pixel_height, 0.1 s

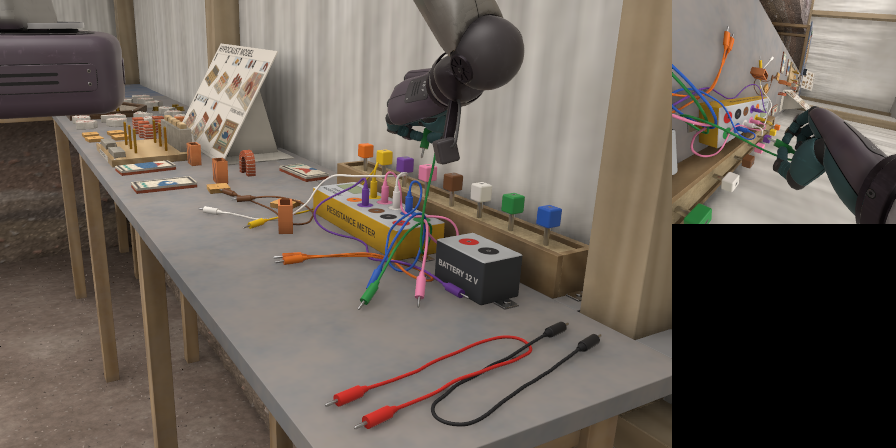R 131 166 908, 37 57 74, -89 -2 46, 0, tips 19 36 106, 19 56 108, 6 45 63, -10 43 56, -22 42 51. Base. Camera 352, 0 31 95, 100 -1 0

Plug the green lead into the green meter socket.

R425165134520502490500t502520487i504481487m500500500r500500500l500500500 B500500500
